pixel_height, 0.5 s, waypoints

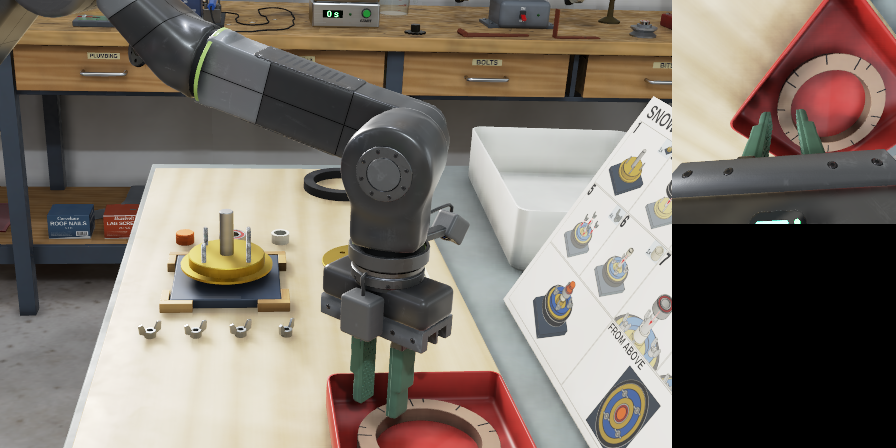R 56 449 708, 0 100 0, 77 0 -64, 27. Base. Camera 500, 1 37 93, 100 -4 0

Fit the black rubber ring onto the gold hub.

R366325074500480500505 B500500500
